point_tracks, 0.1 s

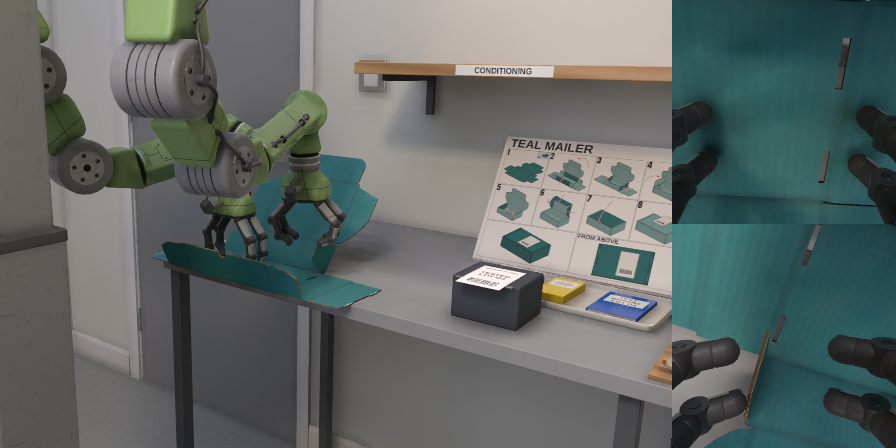R -55 39 1351, 3 95 30, -96 -6 27, 50, tips 18 -33 132, 18 33 132, -18 32 131, -18 -32 131. L -213 70 1453, -1 97 23, -82 -14 55, 91, tips 18 54 147, 18 -54 147, -18 -54 146, -18 54 147. Base. Camera 1211, 2 -98 -22
0: (304.6, 183.4, 1.315)
1: (324.0, 243.9, 1.342)
2: (290.3, 241.7, 1.360)
3: (0.018, -0.033, 0.132)
4: (0.018, 0.033, 0.132)
5: (-0.018, 0.032, 0.131)
6: (-0.018, -0.032, 0.131)
10: (232.4, 200.5, 1.425)
11: (214.9, 252.0, 1.484)
12: (253.9, 260.6, 1.422)
13: (0.018, 0.054, 0.147)
14: (0.018, -0.054, 0.147)
15: (-0.018, -0.054, 0.146)
16: (-0.018, 0.054, 0.147)
base: (0.000, 0.000, 0.000)

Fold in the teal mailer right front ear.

0: (304.7, 181.0, 1.311)
1: (324.0, 242.4, 1.333)
2: (291.0, 239.6, 1.357)
3: (0.018, -0.033, 0.131)
4: (0.018, 0.033, 0.131)
6: (-0.018, -0.032, 0.132)
10: (230.8, 209.2, 1.427)
11: (213.7, 260.3, 1.485)
12: (250.5, 269.6, 1.423)
13: (0.019, 0.054, 0.147)
14: (0.018, -0.051, 0.149)
15: (-0.018, -0.055, 0.146)
16: (-0.018, 0.044, 0.149)
